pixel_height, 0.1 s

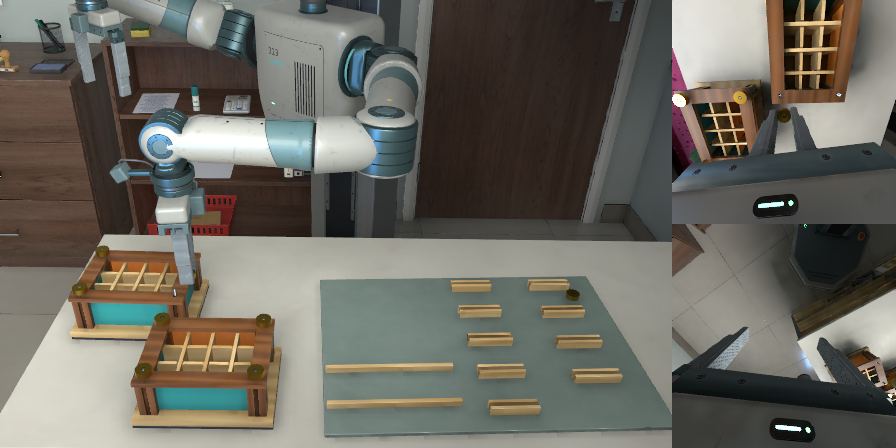R -510 491 1390, 0 100 0, 77 0 -63, 128. L -253 664 912, 1 100 1, -10 -1 100, 25. Base. Camera 801, 1 52 85, 100 -1 0

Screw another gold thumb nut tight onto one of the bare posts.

R106082310 L171272136499493500490 B500500500
